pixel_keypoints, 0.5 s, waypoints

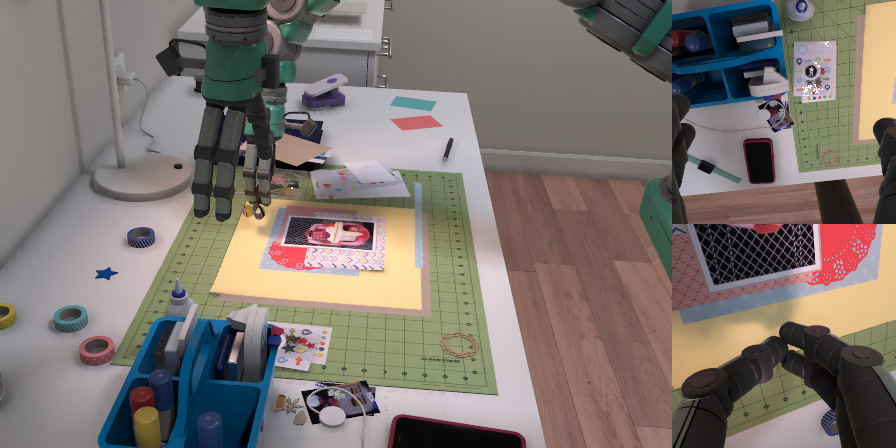R -123 -49 1239, -9 98 19, -16 17 -97, 0, tips 0 -6 147, 12 5 148, -12 5 148. L -102 -53 809, -4 87 49, 27 -46 85, 126, tips 0 75 145, 12 -74 147, -12 -74 147. Camera 1377, 4 -87 -49

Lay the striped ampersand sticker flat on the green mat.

R432369520427476517424477517t500506497i500494498m500496498
